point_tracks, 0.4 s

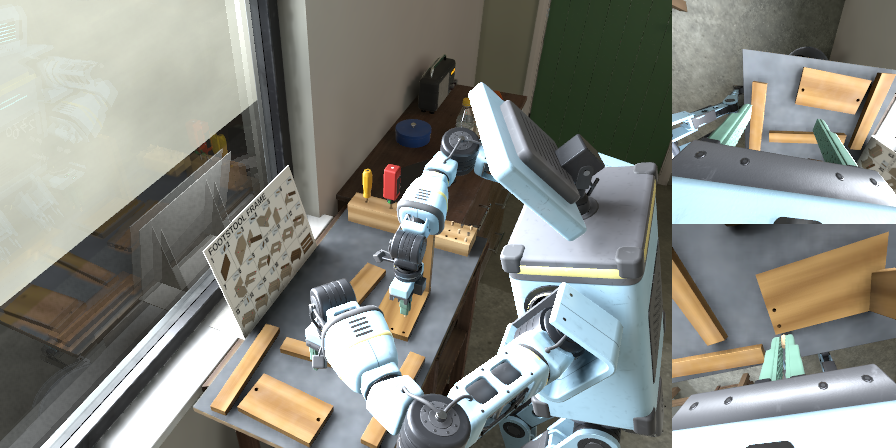R 178 216 1532, 4 78 63, 45 -57 68, 6. L 2 306 1229, 3 79 61, -84 -31 44, 87. Base. Camera 2078, -4 -78 -62
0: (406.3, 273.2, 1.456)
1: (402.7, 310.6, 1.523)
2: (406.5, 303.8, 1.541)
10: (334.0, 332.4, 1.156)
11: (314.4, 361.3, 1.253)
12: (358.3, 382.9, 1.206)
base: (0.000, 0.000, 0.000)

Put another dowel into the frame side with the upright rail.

0: (404.0, 286.9, 1.478)
1: (400.7, 322.5, 1.547)
2: (403.6, 317.2, 1.561)
10: (334.2, 332.4, 1.155)
11: (314.6, 361.3, 1.252)
12: (358.5, 382.9, 1.206)
